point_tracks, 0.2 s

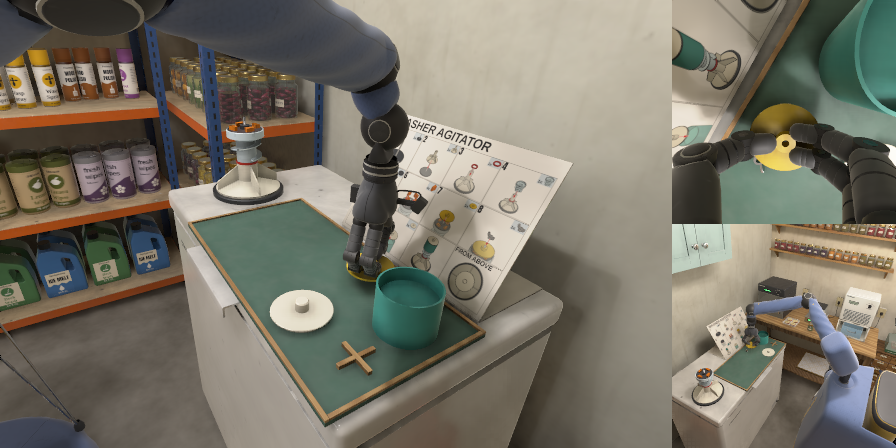R 67 77 754, -4 88 47, -45 40 -80, 14, tips 0 -20 158, 15 16 160, -15 17 160. Base. Camera 453, 4 -89 -46
0: (375.7, 206.5, 0.698)
1: (373.5, 259.1, 0.768)
2: (366.8, 267.8, 0.741)
3: (0.000, -0.020, 0.158)
4: (0.015, 0.016, 0.160)
5: (-0.015, 0.017, 0.160)
base: (0.000, 0.000, 0.000)

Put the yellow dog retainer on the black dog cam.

0: (367.3, 178.3, 0.699)
1: (364.6, 235.4, 0.762)
2: (359.7, 239.6, 0.747)
3: (0.000, -0.018, 0.157)
4: (0.015, 0.014, 0.159)
5: (-0.015, 0.015, 0.159)
